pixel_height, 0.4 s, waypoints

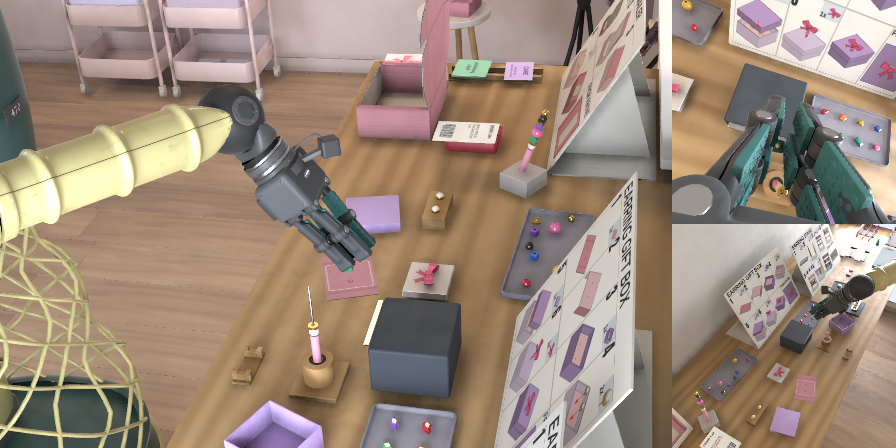R -41 733 1076, 59 79 -14, -23 0 -97, 12. Camera 945, -5 54 84, 100 8 0

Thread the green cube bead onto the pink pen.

R320259210500504501495
